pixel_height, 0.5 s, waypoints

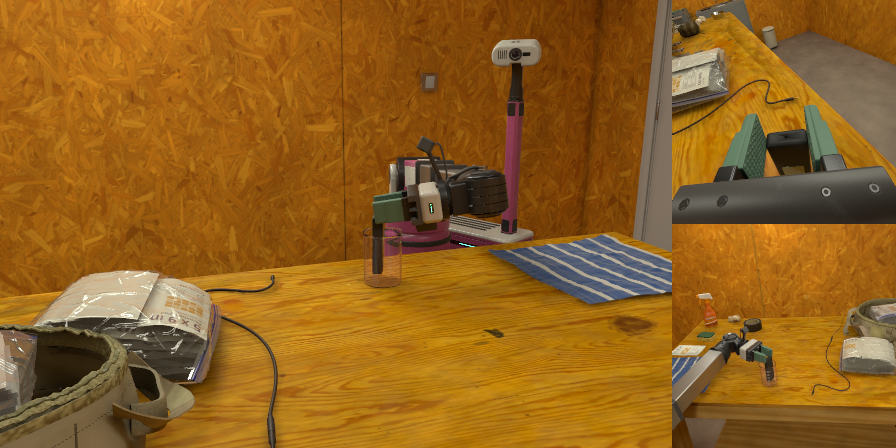R 75 249 1048, -98 15 10, 10 0 99, 39. Camera 385, -1 25 97, 100 2 0

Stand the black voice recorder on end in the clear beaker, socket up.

R380218118500500499490
